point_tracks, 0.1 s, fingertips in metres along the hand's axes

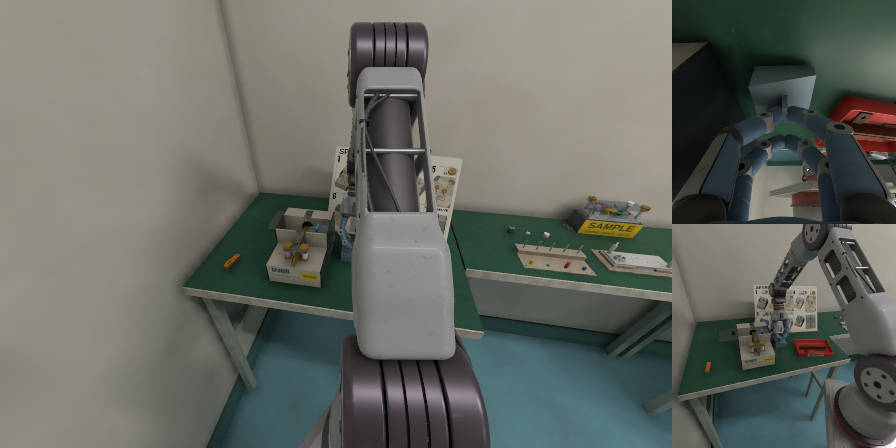R 51 62 797, -8 98 18, 99 11 -13, 1, tips 18 -7 147, 18 10 147, -18 6 146, -18 -5 146. Base. Head -50 37. Camera 1388, 0 -80 -60
0: (355.1, 204.8, 0.775)
1: (348.1, 242.6, 0.798)
2: (354.7, 243.4, 0.795)
3 thumb: (0.018, -0.007, 0.147)
4 index: (0.018, 0.010, 0.147)
5 middle: (-0.018, 0.006, 0.146)
6 ring: (-0.018, -0.005, 0.146)
base: (0.000, 0.000, 0.000)
head: (-0.881, 0.642)

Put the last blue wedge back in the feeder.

0: (355.1, 204.8, 0.775)
1: (348.2, 242.6, 0.798)
2: (354.6, 243.4, 0.795)
3 thumb: (0.018, 0.010, 0.137)
4 index: (0.018, -0.016, 0.133)
5 middle: (-0.018, -0.016, 0.133)
6 ring: (-0.018, 0.018, 0.133)
